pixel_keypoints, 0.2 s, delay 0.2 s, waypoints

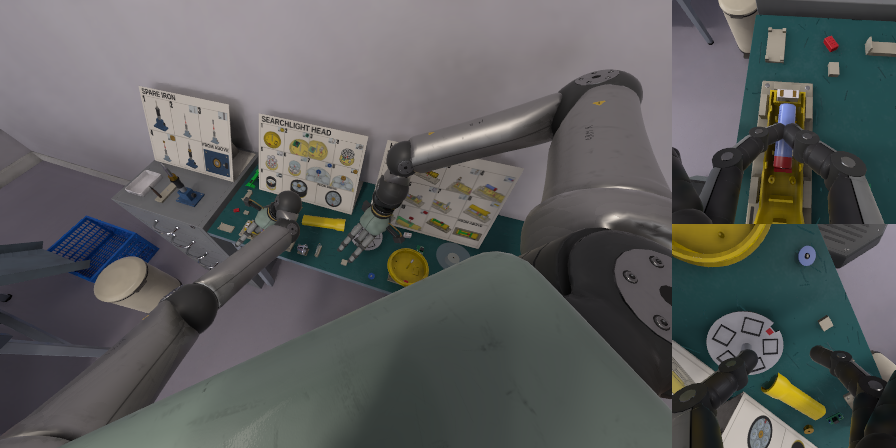R 103 46 725, -13 56 82, -74 50 -45, 48, tips 0 -34 144, 23 102 129, 0 32 146, -23 102 129. L -282 5 810, -63 27 73, 31 -77 55, 0, tips 0 7 145, 23 -100 131, 0 -5 147, -23 -101 131. Base. Head -23 57. Camera 748, 0 -54 -84

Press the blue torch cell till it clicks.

R541487500539511503522529497t500500500i500500500m500501500r500499500 L436490513424501512421507513t500494497i500510507m500511496r500508506 B500500500 E503500
